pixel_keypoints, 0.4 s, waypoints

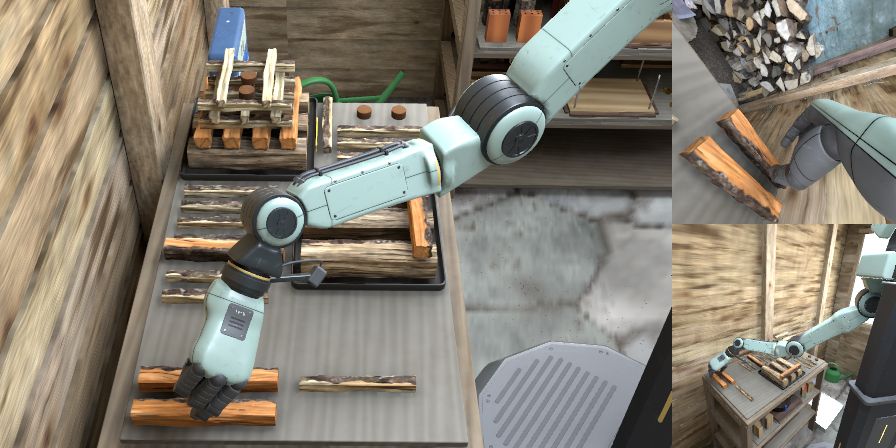R -181 227 1122, -50 63 59, 0 69 -73, 20, tips 19 29 149, 20 84 150, 8 52 89, -13 48 80. Base. Camera 1015, 1 -73 -69

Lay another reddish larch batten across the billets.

R407700519370751517366788518t500501500i500498500m500500500r500500500
